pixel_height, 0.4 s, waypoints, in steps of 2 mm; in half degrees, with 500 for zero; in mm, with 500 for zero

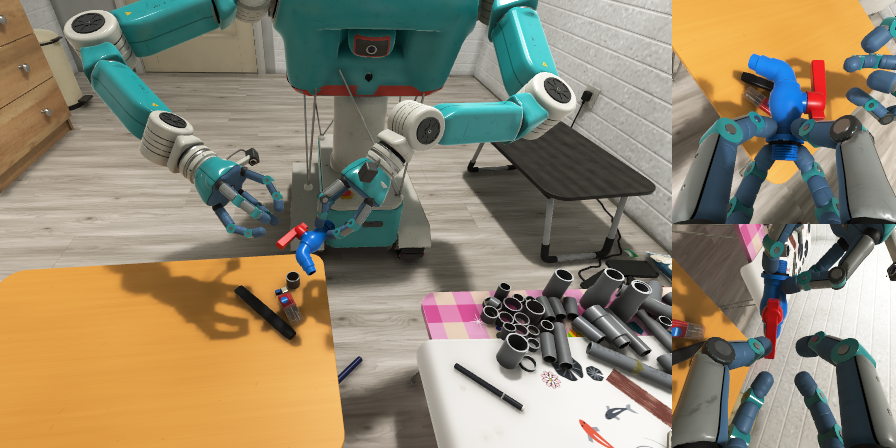R -95 353 435, 80 36 -48, -13 -68 -72, 31, tips 0 -22 123, 22 0 123, 0 22 123, -22 0 123. L -1 384 453, -63 67 -39, -65 -73 -22, 20, tips 0 17 121, 17 0 122, 0 -17 122, -18 0 122. Camera 859, 2 64 77, 100 -3 0

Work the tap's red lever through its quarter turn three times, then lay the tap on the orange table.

R283236241505507494500i500500500m500500500r500500500 L327226237500500500485t500479487i467500475m500531477r532500477
